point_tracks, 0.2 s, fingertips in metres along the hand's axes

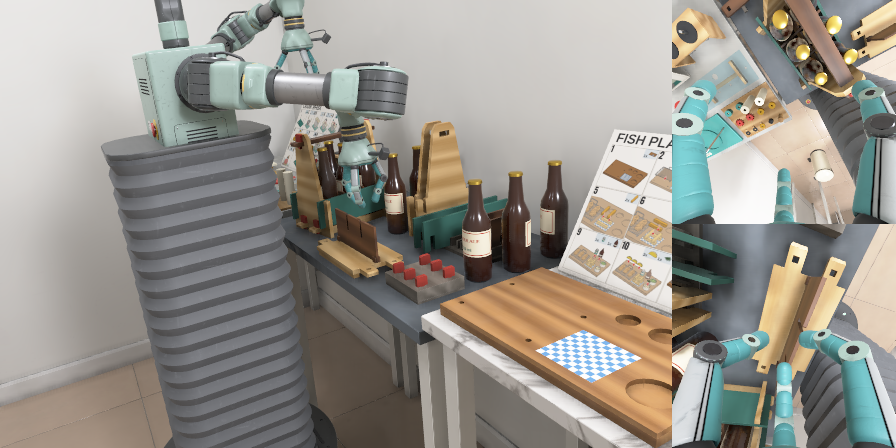R 69 -61 1359, 16 94 28, -96 22 -17, 37, tips 0 -26 147, 23 13 147, -23 14 147. L -103 -427 1665, 11 94 31, 43 24 -87, 142, tips 0 82 147, 71 -41 147, -71 -41 147. Base. Camera 538, -11 -94 -31
0: (355.6, 150.1, 1.325)
1: (374.3, 195.7, 1.364)
2: (352.0, 200.6, 1.355)
3 thumb: (0.000, -0.026, 0.147)
4 index: (0.023, 0.013, 0.147)
5 middle: (-0.023, 0.014, 0.147)
10: (295.2, 38.9, 1.627)
11: (311.1, 81.2, 1.594)
12: (290.9, 80.4, 1.736)
13 thumb: (0.000, 0.082, 0.147)
14 index: (0.071, -0.041, 0.147)
15 middle: (-0.071, -0.041, 0.147)
base: (0.000, 0.000, 0.000)

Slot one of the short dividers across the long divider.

0: (369.2, 148.7, 1.309)
1: (389.7, 194.4, 1.345)
2: (366.5, 199.2, 1.346)
3 thumb: (0.000, -0.027, 0.147)
5 middle: (-0.024, 0.014, 0.147)
10: (295.3, 38.9, 1.627)
11: (311.2, 81.2, 1.594)
12: (291.0, 80.4, 1.735)
